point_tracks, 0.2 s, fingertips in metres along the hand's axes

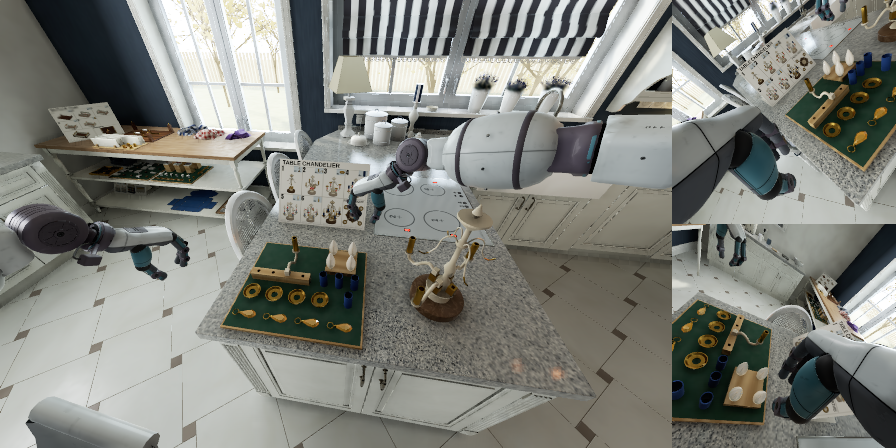R 95 -25 734, 1 76 65, -89 -29 36, 34, tips 21 31 153, 30 85 154, 6 85 154. L -463 121 630, -1 77 63, -47 56 -69, 34, tips 21 -31 153, 30 -85 155, 6 -85 155. Base. Head 13 40. Camera 696, 0 -77 -64
0: (366.9, 183.2, 0.656)
1: (371.8, 217.6, 0.724)
2: (356.6, 213.0, 0.743)
3 thumb: (0.021, 0.031, 0.153)
4 index: (0.030, 0.085, 0.154)
5 middle: (0.006, 0.085, 0.154)
10: (148.0, 234.5, 0.554)
11: (160.7, 272.9, 0.611)
12: (179.3, 259.7, 0.648)
13 thumb: (0.021, -0.031, 0.153)
14 index: (0.030, -0.085, 0.155)
15 middle: (0.006, -0.085, 0.155)
base: (0.000, 0.000, 0.000)
head: (0.219, 0.690)

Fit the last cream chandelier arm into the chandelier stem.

0: (344.4, 187.9, 0.675)
1: (351.4, 220.5, 0.745)
2: (336.4, 216.9, 0.760)
3 thumb: (0.021, 0.031, 0.154)
4 index: (0.030, 0.084, 0.154)
5 middle: (0.006, 0.086, 0.154)
10: (147.8, 234.5, 0.553)
11: (160.5, 273.0, 0.611)
12: (179.3, 259.6, 0.648)
13 thumb: (0.021, -0.031, 0.154)
14 index: (0.030, -0.084, 0.155)
15 middle: (0.006, -0.086, 0.155)
head: (0.217, 0.690)
